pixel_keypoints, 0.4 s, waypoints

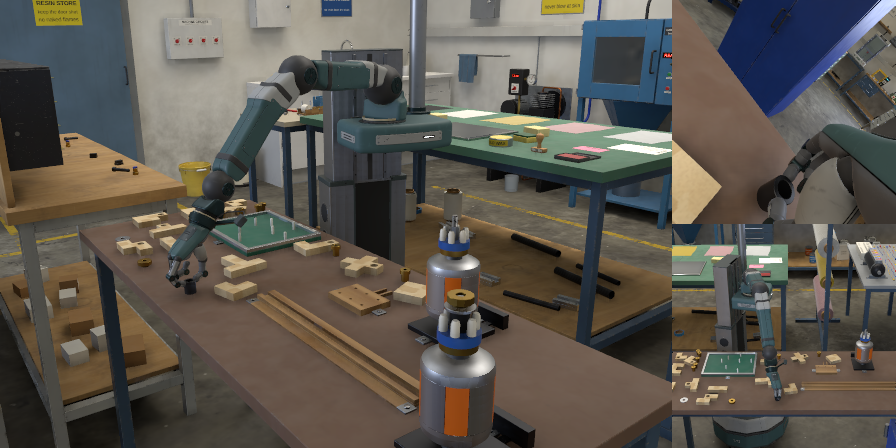R -336 140 1445, 0 95 31, -66 23 -71, 11, tips 18 28 106, 18 65 108, 6 44 69. Base. Camera 569, -2 -96 -29

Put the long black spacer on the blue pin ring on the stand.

R349513499357586496349589502t500506498i501493497m500500495
